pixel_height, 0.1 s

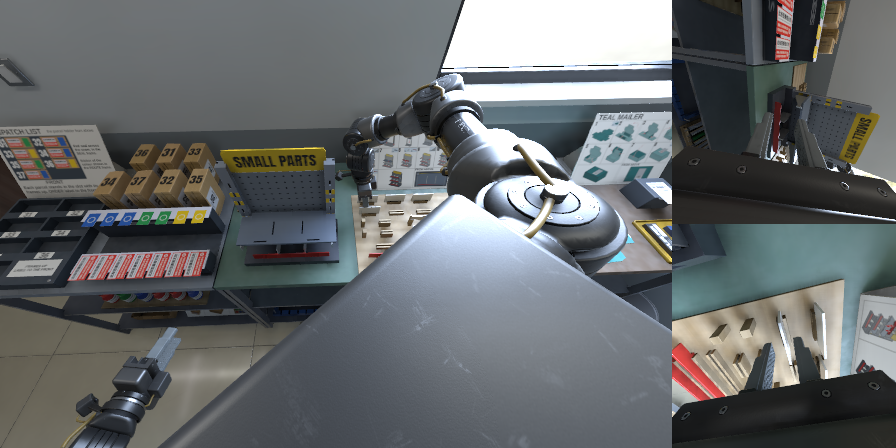R 113 696 581, 17 99 1, -4 0 100, 26. L -386 607 86, 2 42 91, 13 -90 41, 30. Base. Head -41 56. Camera 795, 0 83 56, 100 0 0

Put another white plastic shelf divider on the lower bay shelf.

R364204077 L171338187
